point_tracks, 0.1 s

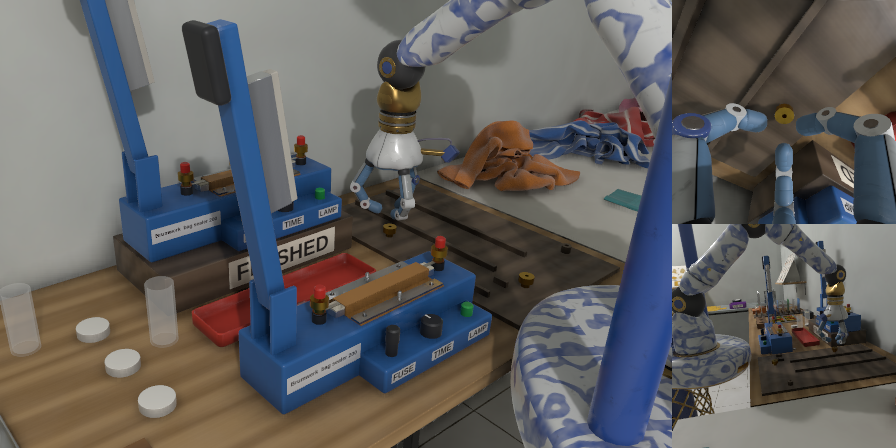R 92 -18 1151, -3 90 43, -64 31 -71, 30, tips 0 -27 133, 18 11 132, -19 11 132. Base. Camera 528, 3 -90 -43
0: (394.2, 144.9, 1.100)
1: (397.6, 208.0, 1.169)
2: (380.3, 216.9, 1.133)
3: (0.000, -0.027, 0.133)
4: (0.018, 0.011, 0.132)
5: (-0.019, 0.011, 0.132)
base: (0.000, 0.000, 0.000)

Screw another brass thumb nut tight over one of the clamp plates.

0: (394.3, 144.8, 1.100)
1: (397.7, 207.9, 1.169)
2: (380.3, 216.8, 1.133)
3: (0.000, -0.023, 0.132)
4: (0.020, 0.012, 0.133)
5: (-0.020, 0.011, 0.133)
